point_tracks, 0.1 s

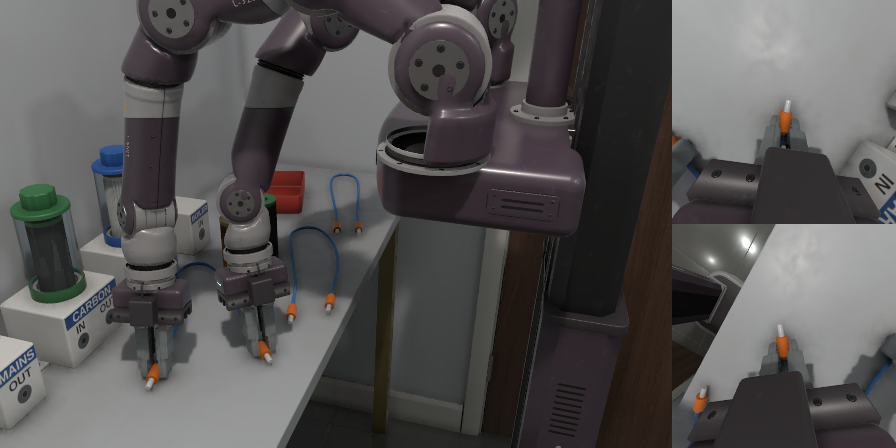R -112 178 925, 9 96 27, -89 20 -42, 14. L -254 200 878, -2 97 24, -100 -3 6, 14. Base. Camera 1382, 0 -90 -44
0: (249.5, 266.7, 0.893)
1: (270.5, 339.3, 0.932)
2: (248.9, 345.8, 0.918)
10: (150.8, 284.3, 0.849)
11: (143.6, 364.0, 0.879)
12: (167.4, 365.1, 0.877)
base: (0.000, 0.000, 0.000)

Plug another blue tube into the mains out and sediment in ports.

0: (249.9, 267.8, 0.894)
1: (266.7, 341.5, 0.930)
2: (254.2, 345.3, 0.922)
10: (150.7, 284.5, 0.849)
11: (148.3, 364.5, 0.879)
12: (162.3, 365.2, 0.877)
